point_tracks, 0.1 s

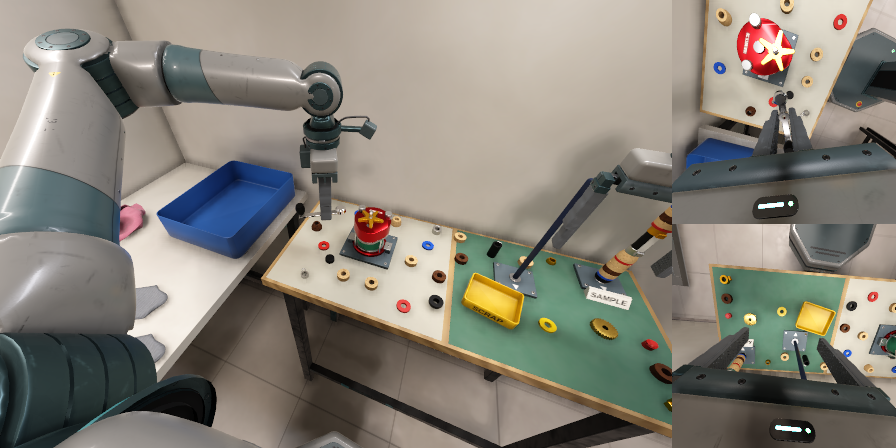R 456 49 429, 0 74 68, -90 -30 32, 128. L -23 -31 596, 1 74 68, 6 67 -74, 19. Base. Camera 1319, 0 -74 -68
0: (671.2, 193.5, 0.348)
1: (665.9, 267.7, 0.405)
2: (555.5, 238.0, 0.453)
10: (322.9, 163.7, 0.515)
11: (325.2, 215.3, 0.582)
12: (324.6, 204.6, 0.611)
base: (0.000, 0.000, 0.000)

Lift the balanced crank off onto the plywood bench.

0: (671.2, 193.3, 0.347)
1: (665.9, 267.6, 0.405)
2: (555.5, 237.9, 0.453)
10: (308.0, 173.7, 0.529)
11: (314.0, 219.7, 0.604)
12: (308.9, 215.3, 0.615)
